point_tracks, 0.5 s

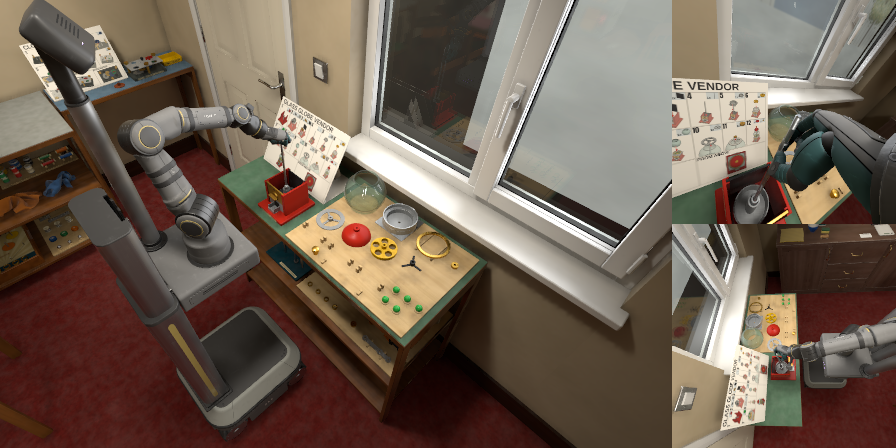R -194 -284 1370, 5 30 95, 99 9 -8, 0, tips 14 30 90, 16 45 93, 6 37 53. Base. Camera 1920, 0 -68 -74
0: (273.9, 125.5, 1.256)
1: (278.1, 143.4, 1.371)
2: (283.6, 143.8, 1.369)
3: (0.014, 0.030, 0.090)
4: (0.016, 0.045, 0.093)
5: (0.006, 0.037, 0.053)
base: (0.000, 0.000, 0.000)

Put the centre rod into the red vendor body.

0: (274.0, 125.4, 1.258)
1: (277.6, 143.2, 1.373)
2: (284.2, 143.7, 1.371)
3: (0.015, 0.026, 0.090)
4: (0.015, 0.049, 0.093)
